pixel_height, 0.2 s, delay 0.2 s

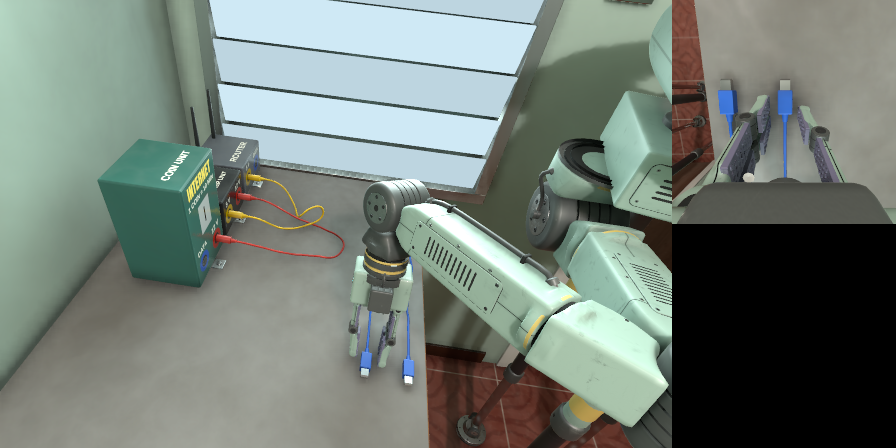R 99 574 367, -4 96 -28, -99 0 15, 33. Base. Camera 597, 5 65 75, 100 -8 0

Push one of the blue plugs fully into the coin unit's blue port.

R368346022500500500467 B500500500
